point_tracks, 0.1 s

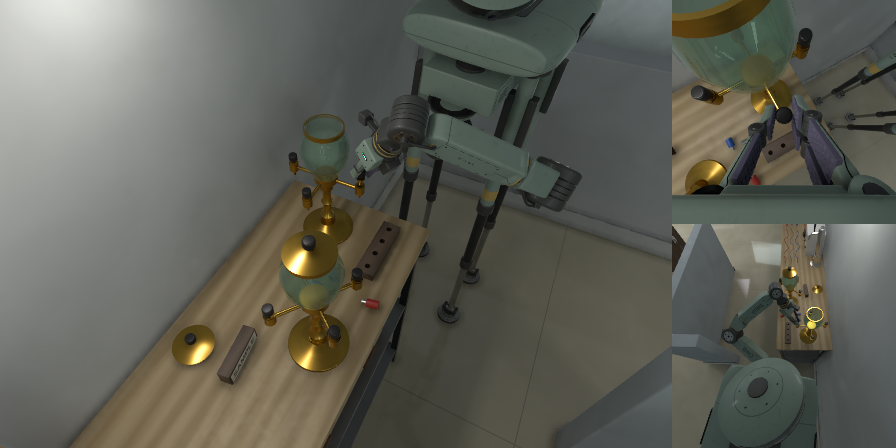R 59 -124 984, -27 22 94, 84 -41 35, 20. Base. Camera 922, -1 -65 -76
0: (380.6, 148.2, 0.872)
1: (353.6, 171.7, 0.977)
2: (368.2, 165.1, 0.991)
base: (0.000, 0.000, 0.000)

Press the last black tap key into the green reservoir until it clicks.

0: (380.3, 150.1, 0.876)
1: (354.9, 172.6, 0.982)
2: (366.4, 167.4, 0.994)
